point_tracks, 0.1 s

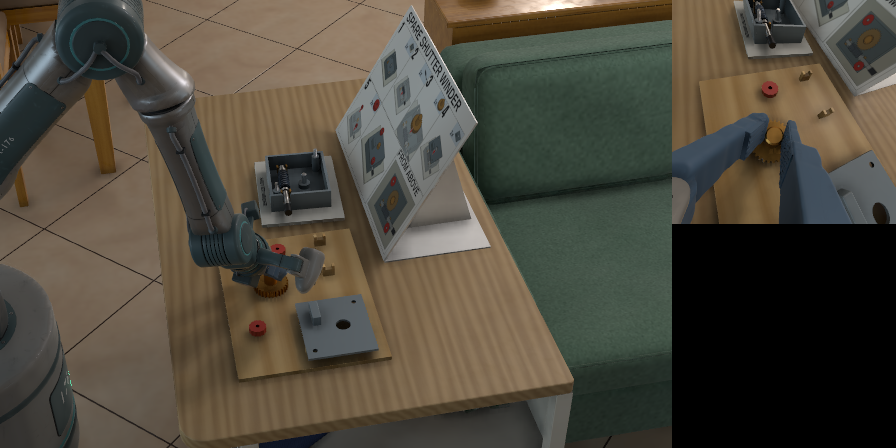R -98 75 1848, 27 21 94, 92 23 -32, 21. Base. Camera 1239, -2 -79 -61
0: (250.8, 255.5, 1.735)
1: (264.5, 265.6, 1.854)
2: (286.9, 271.6, 1.841)
base: (0.000, 0.000, 0.000)

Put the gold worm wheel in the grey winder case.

0: (250.6, 240.8, 1.723)
1: (270.0, 253.3, 1.839)
2: (281.3, 256.2, 1.832)
